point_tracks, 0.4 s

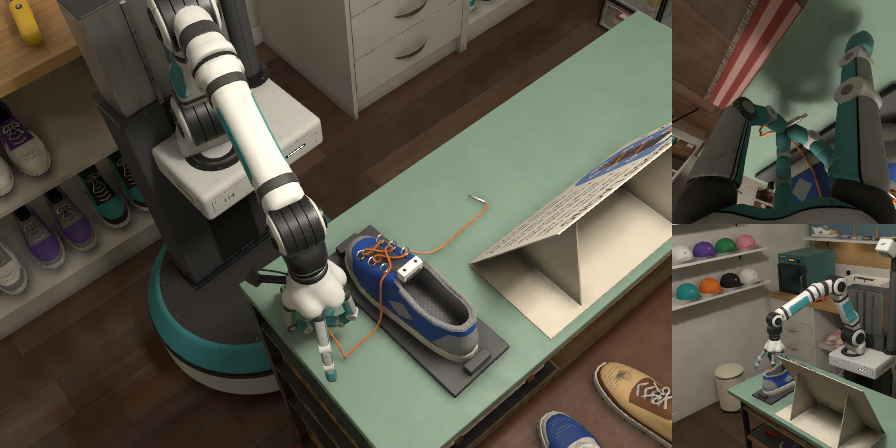R -19 166 1204, 15 65 75, 90 -41 17, 3, tips 0 -9 132, 98 -32 141, 7 9 133, -5 6 132, -93 -30 143. Base. Camera 1114, -8 -58 -81
0: (311.4, 280.3, 1.114)
1: (317.6, 325.6, 1.202)
2: (330.0, 319.7, 1.206)
3: (0.000, -0.009, 0.132)
4: (0.098, -0.032, 0.141)
5: (0.007, 0.009, 0.133)
6: (-0.005, 0.006, 0.132)
7: (-0.093, -0.030, 0.143)
base: (0.000, 0.000, 0.000)

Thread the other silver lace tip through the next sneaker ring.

0: (290.7, 266.9, 1.042)
1: (303.5, 326.9, 1.113)
2: (315.6, 321.3, 1.116)
3: (0.000, -0.006, 0.130)
4: (0.102, -0.034, 0.138)
5: (0.004, 0.005, 0.131)
6: (-0.003, 0.005, 0.130)
